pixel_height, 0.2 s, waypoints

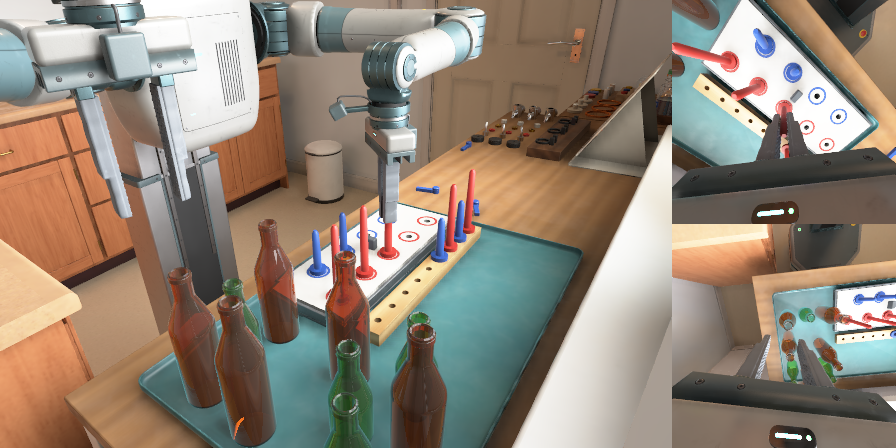R -201 186 434, -1 100 0, 79 0 61, 50. L 77 379 750, 0 100 0, -22 0 98, 12. Base. Camera 498, -2 47 88, 100 5 0

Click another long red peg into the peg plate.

R150193313500500500500 L387211122500500500488
